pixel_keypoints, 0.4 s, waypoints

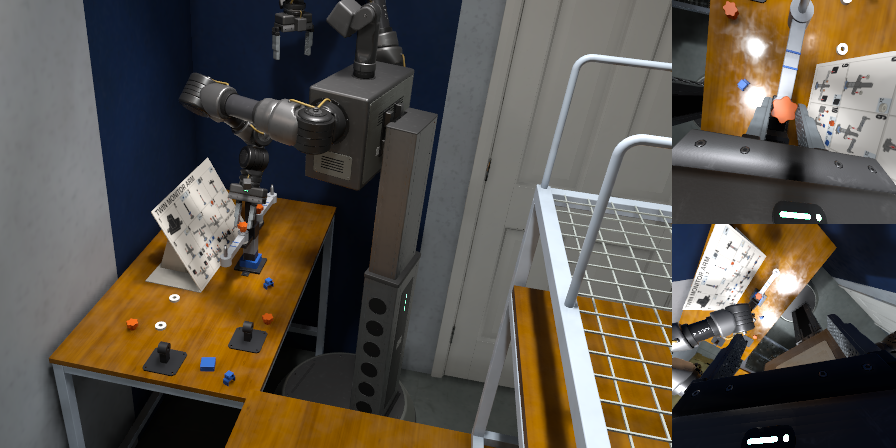R -136 -531 1947, -8 86 50, 76 -27 59, 110. L -292 0 1973, -17 98 10, -97 -19 18, 32. Base. Camera 2013, 7 -86 -50

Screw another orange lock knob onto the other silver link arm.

R457185500 L413443501397496501417502500 B500500500
